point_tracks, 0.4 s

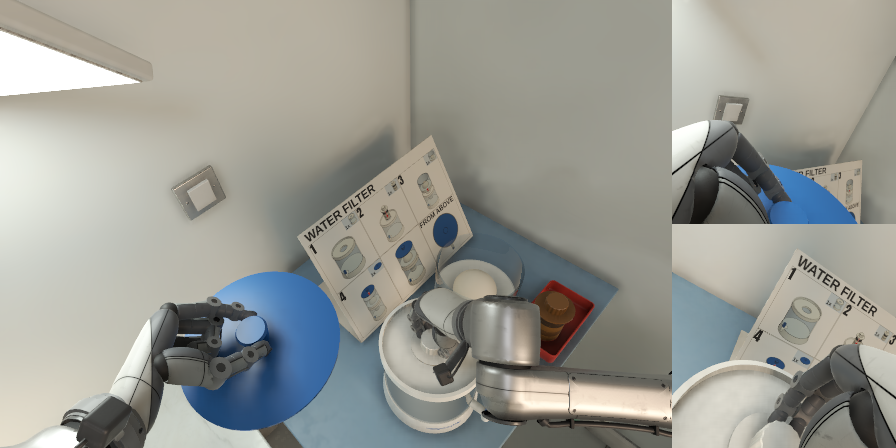R 168 201 720, 13 66 74, -47 -62 63, 31, tips 15 26 134, 27 72 135, 7 73 135, -11 47 60. L -92 118 450, 78 3 62, 48 61 -63, 14, tips 15 -30 133, 17 -72 135, 7 -49 68, -11 -46 60. Base. Camera 889, -14 -66 -74
0: (434.8, 303.2, 0.631)
1: (440.9, 350.5, 0.704)
2: (423.0, 327.2, 0.736)
3: (0.015, 0.026, 0.134)
4: (0.027, 0.072, 0.135)
5: (0.007, 0.073, 0.135)
6: (-0.011, 0.047, 0.060)
10: (129.6, 349.2, 0.375)
11: (255.9, 344.4, 0.439)
12: (244.9, 319.9, 0.460)
13: (0.015, -0.030, 0.133)
14: (0.017, -0.072, 0.135)
15: (0.007, -0.049, 0.068)
16: (-0.011, -0.046, 0.060)
base: (0.000, 0.000, 0.000)

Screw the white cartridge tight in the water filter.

0: (434.8, 302.4, 0.632)
1: (438.5, 346.4, 0.710)
2: (425.3, 330.3, 0.732)
3: (0.019, 0.063, 0.120)
4: (0.023, 0.052, 0.129)
5: (0.006, 0.054, 0.127)
6: (-0.011, 0.046, 0.060)
10: (129.4, 348.3, 0.376)
11: (253.2, 338.6, 0.444)
12: (246.7, 323.9, 0.457)
13: (0.021, -0.066, 0.118)
14: (0.022, -0.037, 0.120)
15: (0.007, -0.048, 0.068)
